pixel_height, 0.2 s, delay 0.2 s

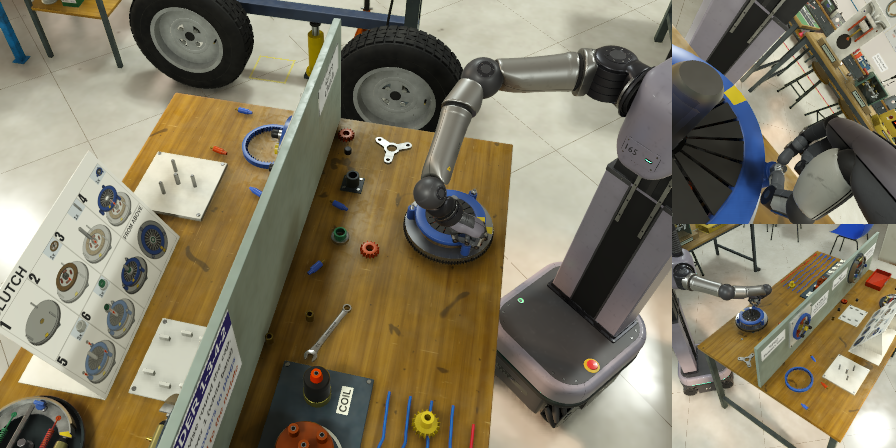R 304 1166 884, 6 100 -1, 98 -6 -17, 3, tips 14 27 90, 15 49 92, 6 37 57, -9 35 51. Base. Camera 1244, 0 78 63, 100 0 0

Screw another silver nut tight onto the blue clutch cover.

R467243076500463500508t500495500i499507500m500500501r500500500 B500500500
